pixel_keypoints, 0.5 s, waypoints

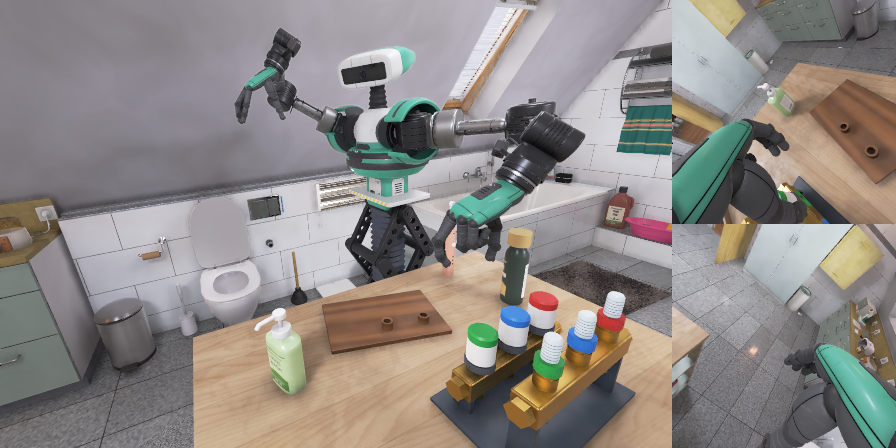R -212 -309 897, 7 94 34, -88 21 -41, 96, tips 15 -12 123, 21 106 124, 4 106 125, -13 107 122, -28 104 102. L 230 56 540, 6 94 33, 100 -8 2, 64, tips 15 -7 124, 24 -86 125, 7 -87 125, -10 -40 66, -22 -39 59. Base. Camera 1393, -7 -94 -34

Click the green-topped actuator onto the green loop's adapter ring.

done
